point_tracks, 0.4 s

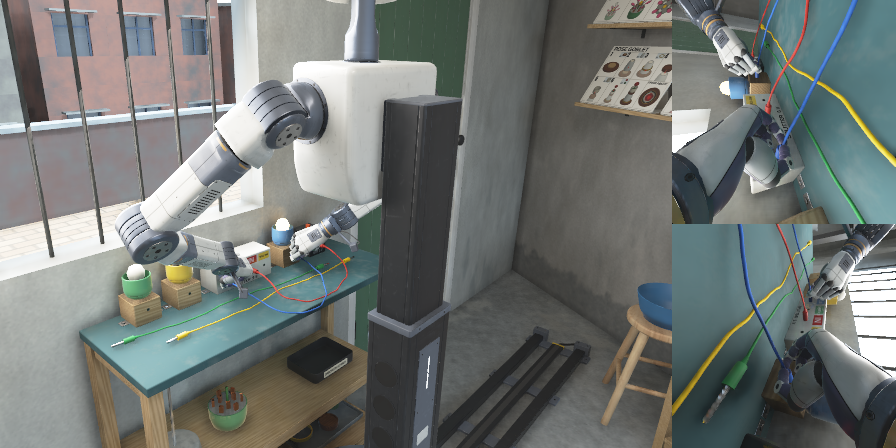R -132 114 1694, -51 54 67, -67 24 -70, 0, tips 18 37 104, 20 51 106, 6 44 63, -10 41 57, -21 41 51. L -311 178 1509, -51 53 68, -67 24 -70, 0, tips 18 -37 105, 19 -51 107, 7 -45 63, -10 -42 57, -22 -41 51. Base. Camera 711, 1 -94 -34
0: (312.6, 239.0, 1.614)
1: (297.2, 256.8, 1.701)
2: (292.8, 258.5, 1.687)
3: (0.018, 0.037, 0.104)
4: (0.020, 0.051, 0.106)
5: (0.006, 0.044, 0.063)
6: (-0.010, 0.041, 0.057)
7: (-0.021, 0.041, 0.051)
10: (245.4, 263.9, 1.428)
11: (226.6, 284.5, 1.502)
12: (232.2, 282.3, 1.516)
13: (0.018, -0.037, 0.105)
14: (0.019, -0.051, 0.107)
15: (0.007, -0.045, 0.063)
16: (-0.010, -0.042, 0.057)
17: (-0.022, -0.041, 0.051)
base: (0.000, 0.000, 0.000)

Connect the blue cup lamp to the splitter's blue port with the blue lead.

0: (312.4, 238.3, 1.615)
1: (297.0, 255.9, 1.703)
2: (292.6, 257.6, 1.689)
3: (0.019, 0.053, 0.096)
4: (0.022, 0.037, 0.098)
5: (0.006, 0.045, 0.063)
6: (-0.010, 0.043, 0.056)
7: (-0.021, 0.042, 0.050)
10: (244.8, 263.3, 1.427)
11: (225.7, 283.7, 1.501)
12: (231.3, 281.6, 1.515)
13: (0.020, -0.052, 0.097)
14: (0.023, -0.036, 0.096)
16: (-0.011, -0.042, 0.056)
17: (-0.021, -0.041, 0.051)
